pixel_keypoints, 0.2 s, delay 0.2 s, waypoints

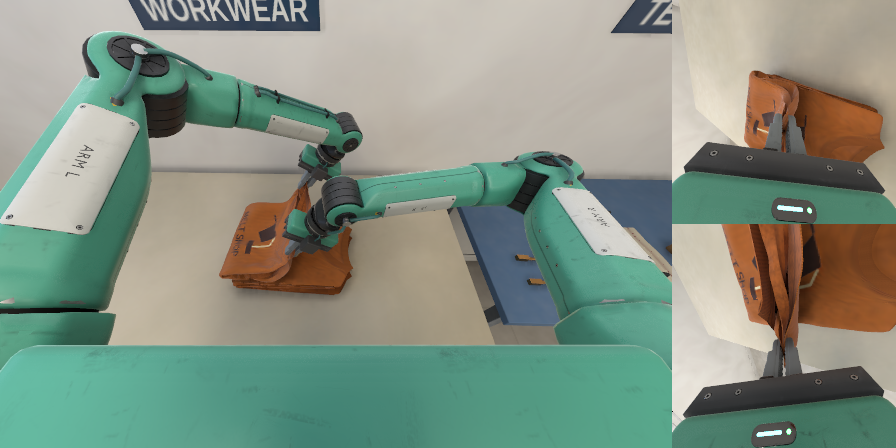R -107 64 545, -57 51 65, 82 34 46, 5. L -98 -116 677, -57 50 65, 82 34 46, 7. Base. Head 0 53. Camera 675, 0 -60 -80

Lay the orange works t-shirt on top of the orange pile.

R489507525461541525467544518 L495410525477450520472447527 B500501500 E500500
